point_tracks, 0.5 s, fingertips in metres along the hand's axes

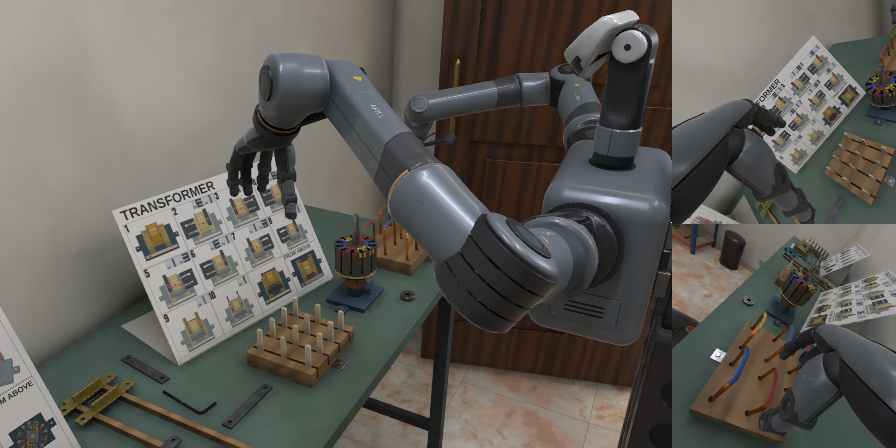R 166 -45 1515, 4 92 40, -58 35 -74, 50, tips 17 1 123, 28 91 125, 6 43 75, -13 40 67. L -98 -40 938, 0 91 42, 54 35 -76, 96, tips 17 13 122, 29 -106 123, 6 -107 125, -18 -107 121. Base. Camera 704, 0 -91 -42
0: (402.6, 157.5, 1.467)
1: (409.6, 200.0, 1.541)
2: (395.3, 209.2, 1.489)
3 thumb: (0.017, 0.001, 0.123)
4 index: (0.028, 0.091, 0.125)
5 middle: (0.006, 0.043, 0.075)
6 ring: (-0.013, 0.040, 0.067)
10: (267.0, 119.4, 0.887)
11: (289.2, 209.5, 0.893)
12: (253.7, 185.1, 0.982)
13 thumb: (0.017, 0.013, 0.122)
14 index: (0.029, -0.106, 0.123)
15 middle: (0.006, -0.107, 0.125)
16 ring: (-0.018, -0.107, 0.121)
base: (0.000, 0.000, 0.000)

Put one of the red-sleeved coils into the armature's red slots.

0: (402.2, 166.9, 1.477)
1: (409.3, 208.5, 1.551)
2: (395.3, 218.1, 1.499)
3 thumb: (0.017, 0.001, 0.124)
6 ring: (-0.013, 0.041, 0.067)
base: (0.000, 0.000, 0.001)
